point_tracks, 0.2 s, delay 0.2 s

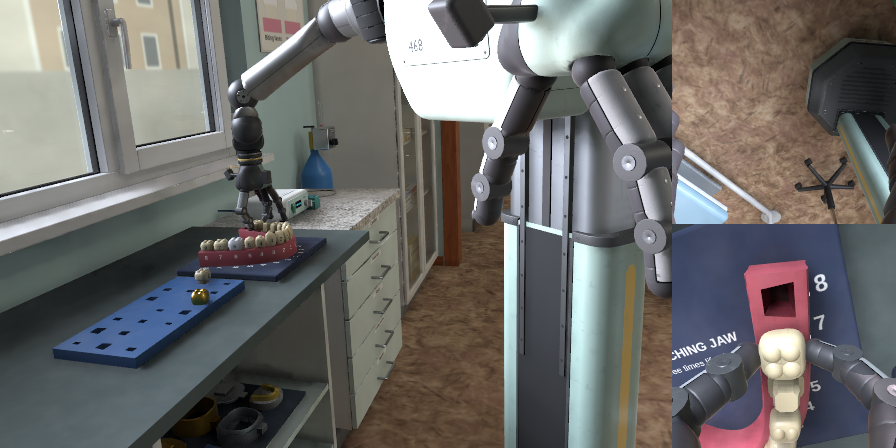R -199 -5 1448, 7 97 25, 56 -24 79, 24, tips 0 -23 144, 23 78 145, 0 19 146, -23 79 145. L 138 0 334, 7 97 24, -43 -19 88, 126, tips 0 76 145, 23 -74 147, 0 -74 147, -23 -74 147. Base. Camera 403, -7 -97 -24
0: (250.9, 173.6, 1.418)
1: (249.9, 223.0, 1.430)
2: (261.7, 218.7, 1.465)
3: (0.000, -0.023, 0.144)
4: (0.023, 0.078, 0.145)
5: (0.000, 0.019, 0.146)
6: (-0.023, 0.079, 0.145)
10: (579.1, 3.0, 0.305)
11: (488.6, 202.5, 0.399)
12: (697.1, 252.2, 0.270)
13: (0.000, 0.076, 0.145)
14: (0.023, -0.074, 0.147)
15: (0.000, -0.074, 0.147)
16: (-0.023, -0.074, 0.147)
base: (0.000, 0.000, 0.000)

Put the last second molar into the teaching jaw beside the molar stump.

0: (250.8, 173.6, 1.418)
1: (249.5, 223.1, 1.429)
2: (262.1, 218.5, 1.466)
3: (0.000, -0.024, 0.144)
4: (0.023, 0.079, 0.145)
5: (0.000, 0.021, 0.146)
10: (578.9, 3.0, 0.305)
11: (488.4, 202.3, 0.399)
12: (696.6, 251.9, 0.270)
